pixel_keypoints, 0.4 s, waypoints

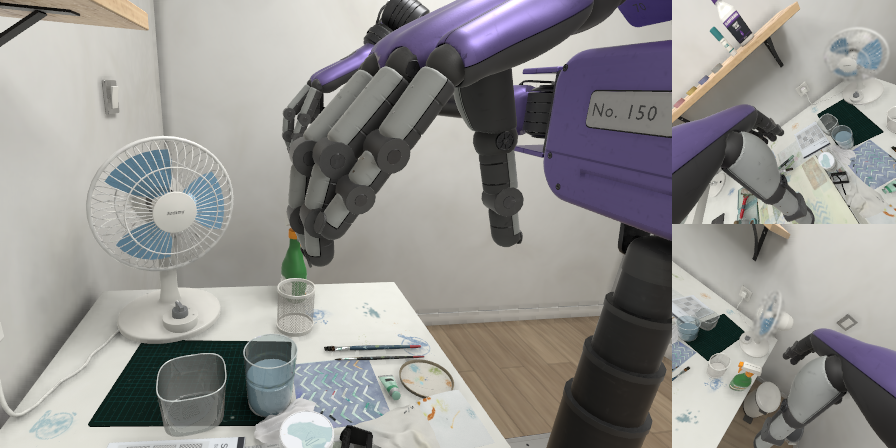R -4 -189 926, -7 94 33, -98 0 -20, 168, tips 26 -19 216, 41 182 218, 11 183 219, -18 69 123, -38 66 113. L 77 2 371, -7 94 32, 98 0 21, 168, tips 26 19 216, 37 -182 218, 7 -183 219, -22 -184 213, -49 -181 180. Camera 1247, 7 -94 -33

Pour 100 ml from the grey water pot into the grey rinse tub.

R501304500534385501459380500t500500500i500500500m499500500r500500495l501501493 L596309500661502499486502502i497500500m500534497r500518502l500504502
